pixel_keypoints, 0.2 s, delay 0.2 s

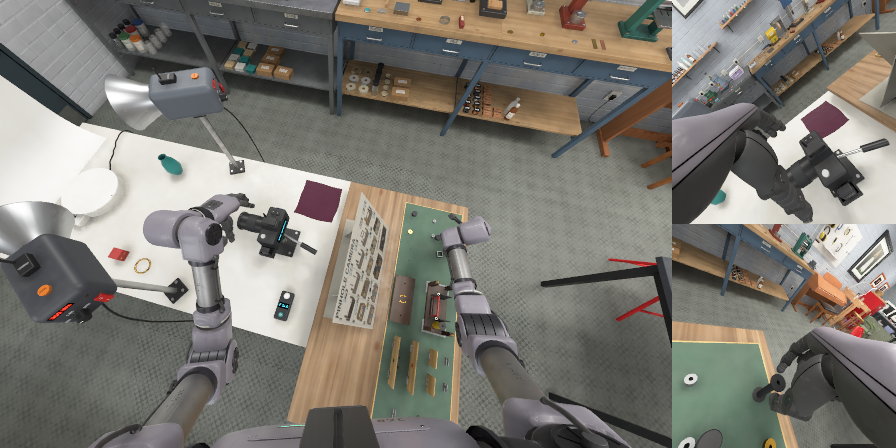R 520 28 908, 3 35 94, 84 -52 17, 17, tips 15 24 124, 22 69 125, 5 43 74, -11 40 65, -27 38 59. L -286 -9 669, 0 36 93, -29 89 -34, 96, tips 15 12 123, 26 -105 124, 5 -106 125, -16 -106 122, -40 -102 103. Base. Head -3 69. Camera 939, 0 -36 -93

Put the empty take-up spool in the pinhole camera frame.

R639496524619515520628506522t499498500i500502501m500500501r500500501l500500501 L385467500 B500500500
